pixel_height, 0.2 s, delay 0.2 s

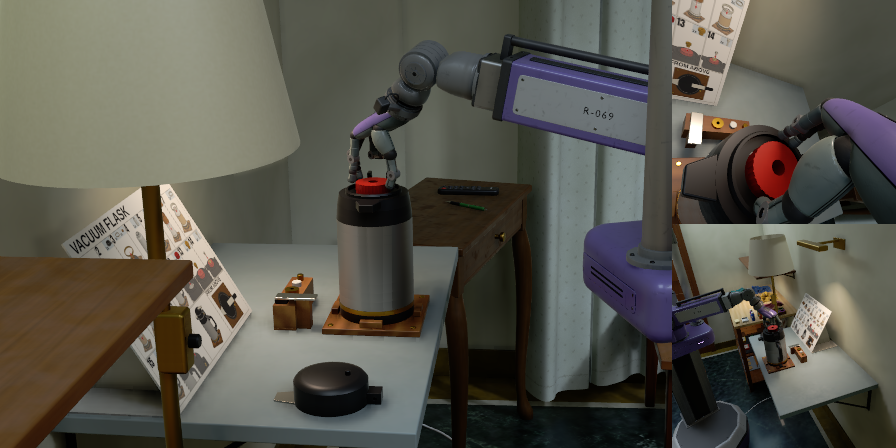R 45 436 1749, 0 100 1, -69 0 72, 67, tips 15 7 122, 24 88 123, 6 89 123, -9 31 79, -18 32 70. Base. Camera 694, -1 28 96, 100 4 0

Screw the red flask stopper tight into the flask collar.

R371178257499407501499t500499500i500501500m500500500r500500499l500500500 B500500500
